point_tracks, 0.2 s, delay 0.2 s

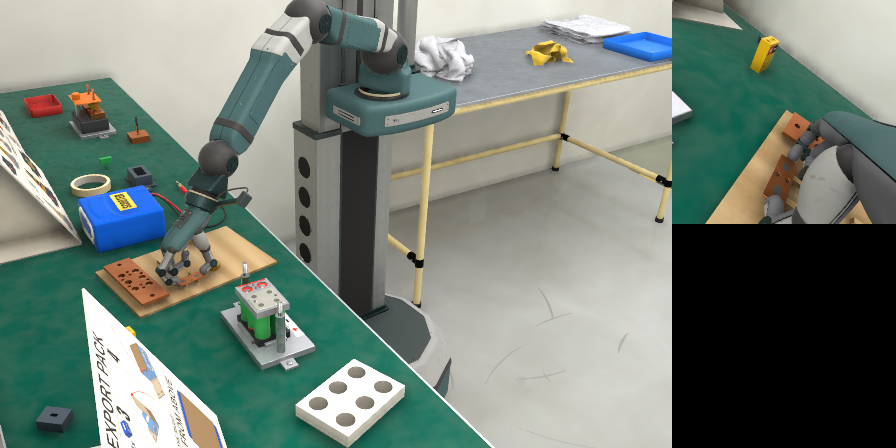R -276 108 1393, 12 93 34, -76 31 -58, 28, tips 16 18 107, 16 78 107, 6 44 67. Base. Camera 776, 1 -88 -48
0: (177.7, 221.0, 1.352)
1: (200.8, 275.5, 1.407)
2: (178.8, 284.4, 1.379)
3: (0.016, 0.018, 0.107)
4: (0.016, 0.078, 0.107)
5: (0.006, 0.044, 0.067)
base: (0.000, 0.000, 0.000)

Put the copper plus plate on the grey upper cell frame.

0: (176.9, 210.6, 1.341)
1: (196.8, 267.3, 1.392)
2: (181.3, 273.4, 1.372)
3: (0.016, 0.024, 0.105)
4: (0.017, 0.071, 0.105)
5: (0.006, 0.045, 0.065)
